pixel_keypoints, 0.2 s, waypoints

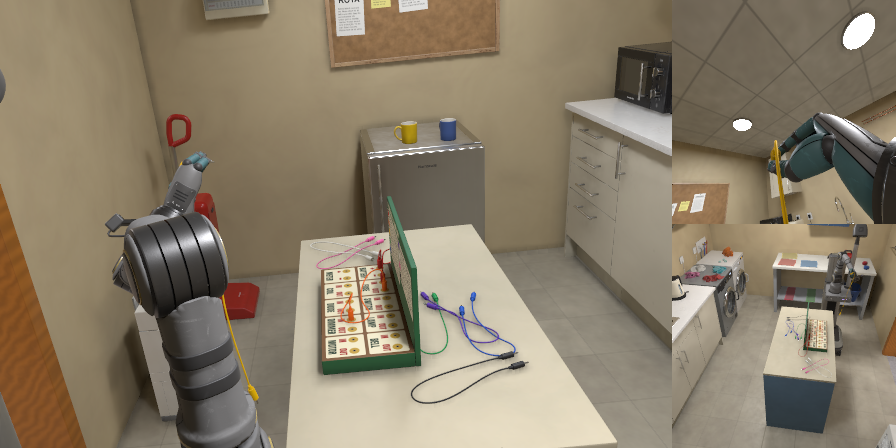R -227 -103 955, 12 -48 87, 47 -74 -48, 3, tips 12 28 105, 13 49 106, 6 38 53. Base. Camera 756, -9 -92 -37

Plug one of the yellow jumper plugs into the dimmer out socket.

R337454500362413499365401501t501508498i501491497m500500500 B501511482
